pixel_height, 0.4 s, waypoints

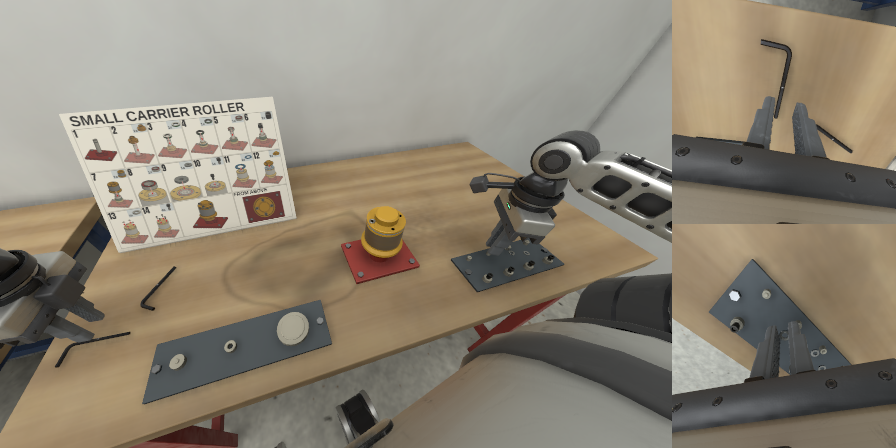R 340 369 310, 0 100 0, 24 0 97, 12. L -405 372 145, 0 100 0, -20 0 98, 22. Base. Camera 421, 0 70 72, 100 0 0

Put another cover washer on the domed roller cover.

R469231101499421500498 L086324048 B500500500
